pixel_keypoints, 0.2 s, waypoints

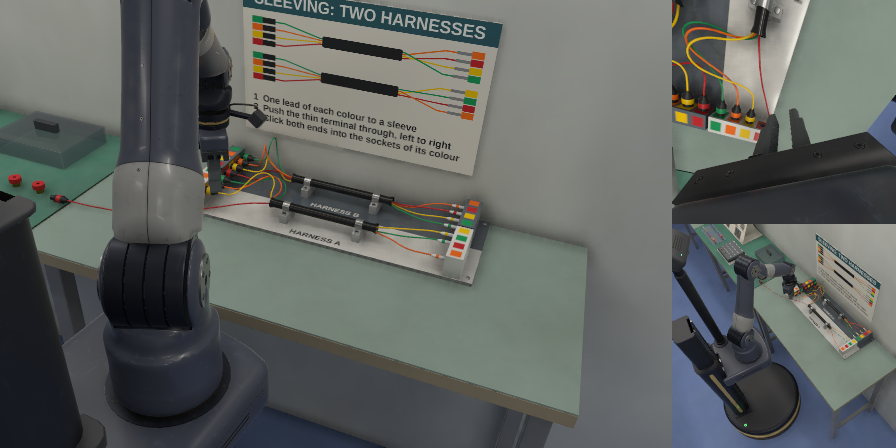R -229 -79 1176, -6 83 55, 25 55 -80, 18. Base. Camera 691, 6 -83 -55

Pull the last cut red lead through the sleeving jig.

R385369542388445538386458542 B500500501
